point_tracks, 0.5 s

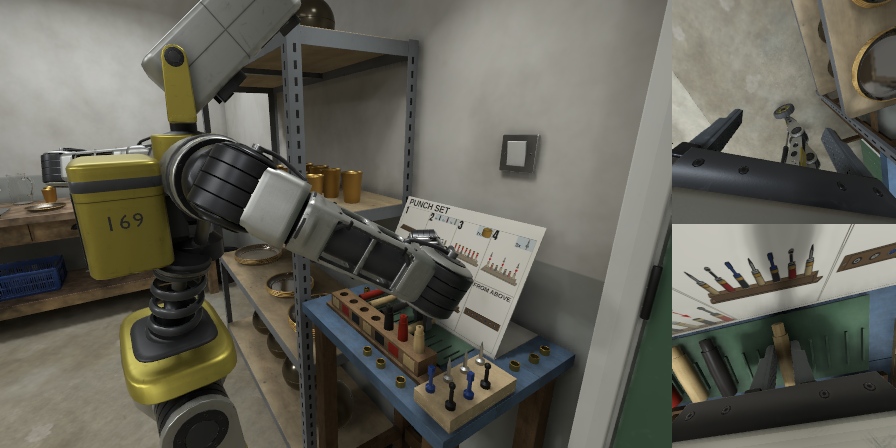R 213 241 826, 8 95 31, 51 23 -83, 20. L -449 50 1076, 1 96 28, 100 1 -8, 110. Base. Camera 482, -2 -96 -28
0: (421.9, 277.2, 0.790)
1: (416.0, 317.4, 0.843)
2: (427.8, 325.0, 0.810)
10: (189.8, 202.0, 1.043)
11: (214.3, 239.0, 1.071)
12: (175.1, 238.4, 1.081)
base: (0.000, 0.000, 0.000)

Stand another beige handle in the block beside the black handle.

0: (411.4, 264.3, 0.767)
1: (414.9, 304.4, 0.822)
2: (420.8, 308.0, 0.806)
